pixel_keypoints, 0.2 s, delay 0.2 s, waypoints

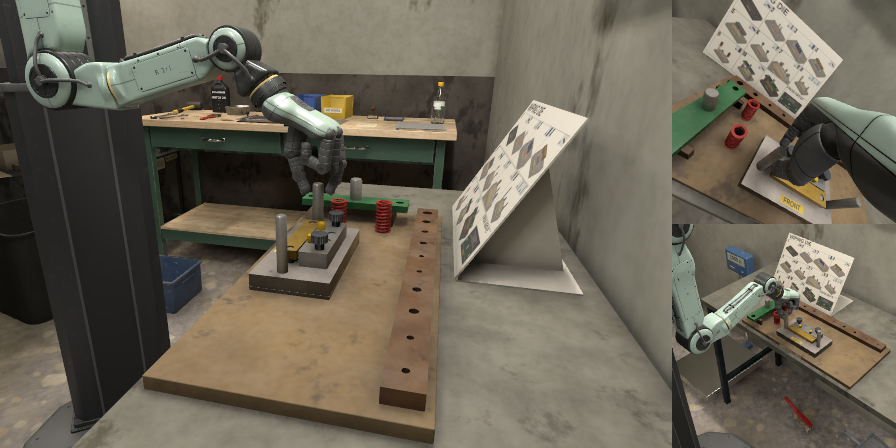R -32 -69 788, 4 95 32, 97 4 -23, 14, tips 19 33 149, 20 78 150, 8 54 77, -14 51 69. Base. Camera 321, 2 -94 -33

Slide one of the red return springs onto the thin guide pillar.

R478329496471432497492433495t500500500i500500500m500498508r500498509 B500500500
